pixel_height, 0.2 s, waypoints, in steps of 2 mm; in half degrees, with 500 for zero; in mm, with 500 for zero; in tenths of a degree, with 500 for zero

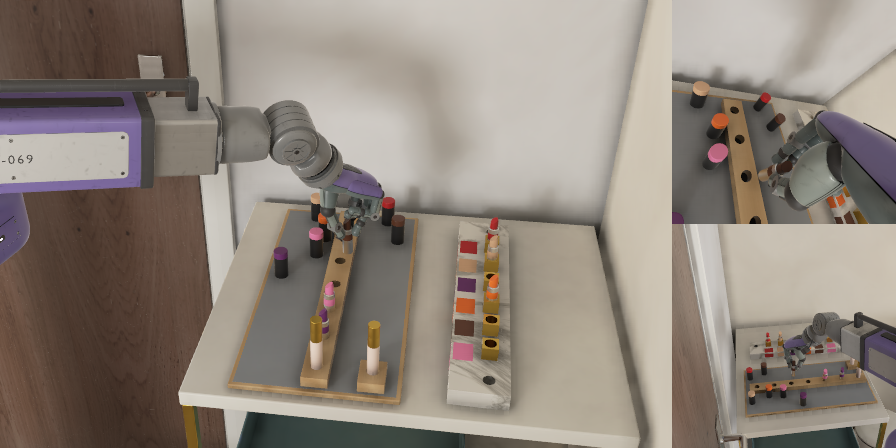R 19 705 1057, 0 100 0, 80 0 60, 8, tips 15 34 122, 24 58 122, 7 57 123, -8 30 73, -16 31 63. Base. Camera 1619, 0 55 83, 100 0 0

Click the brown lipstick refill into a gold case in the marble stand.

R376230466500500500492t501512496i499495498m500494497r500499496l500499496 B500500500
